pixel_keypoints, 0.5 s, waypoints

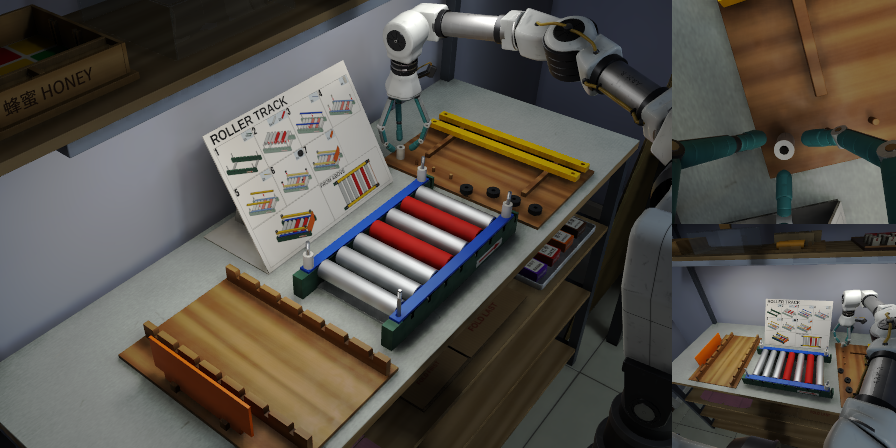R 156 -193 1804, 3 73 68, 9 67 -73, 38, tips 0 -26 199, 22 13 199, -22 13 200. Base. Camera 1815, -1 -79 -61

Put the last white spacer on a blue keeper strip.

R565325505562378503565397506t500500500i499499500m500499500 B500500500
